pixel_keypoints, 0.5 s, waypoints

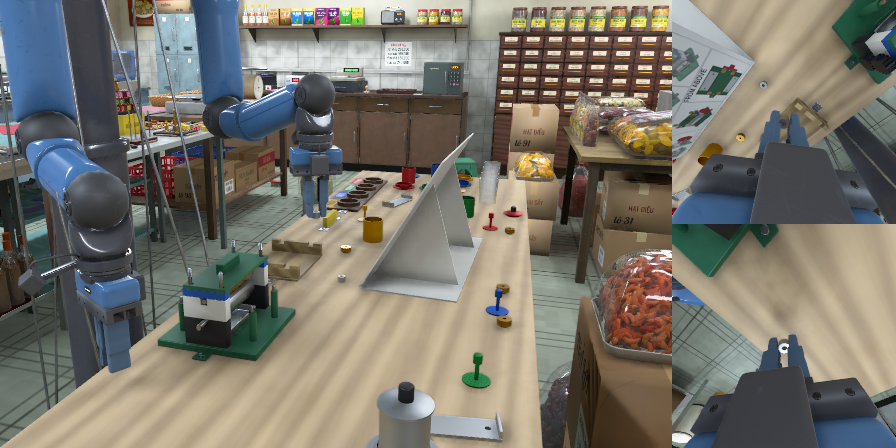R -303 184 812, 0 96 28, 69 20 -70, 15. L -39 -28 1163, 0 96 28, -97 6 -22, 15. Base. Camera 1273, 1 -96 -28

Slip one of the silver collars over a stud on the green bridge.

R271576500277694494283702506 L435391391431492395443491393 B500500500
